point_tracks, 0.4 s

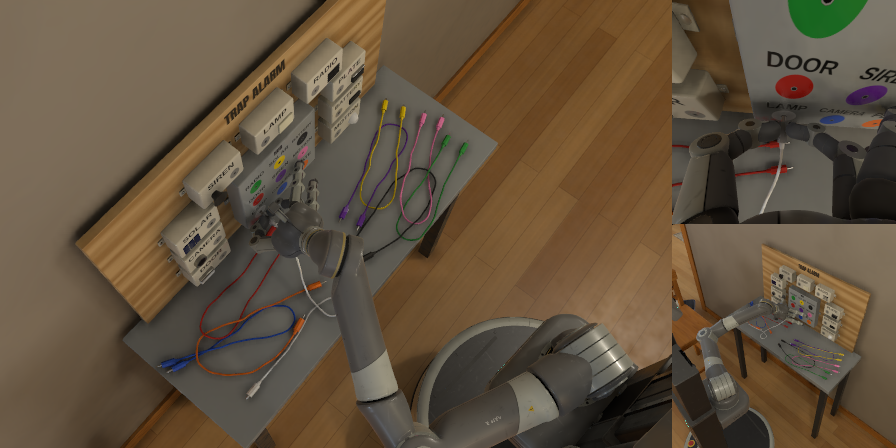R -150 -18 1514, -57 -28 77, 64 -74 20, 5, tips 0 -16 159, 30 126 156, 0 12 162, -30 124 158. Base. Camera 1490, 3 -38 -92
0: (295.0, 230.7, 1.421)
1: (261.7, 218.9, 1.511)
2: (269.4, 210.3, 1.516)
3: (0.000, -0.016, 0.159)
4: (0.030, 0.126, 0.156)
5: (0.000, 0.012, 0.162)
6: (-0.030, 0.124, 0.158)
base: (0.000, 0.000, 0.000)

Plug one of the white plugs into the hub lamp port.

0: (294.8, 230.1, 1.422)
1: (259.1, 221.6, 1.510)
2: (271.3, 207.5, 1.518)
3: (0.000, -0.024, 0.158)
4: (0.030, 0.124, 0.158)
5: (0.000, 0.022, 0.161)
6: (-0.030, 0.124, 0.159)
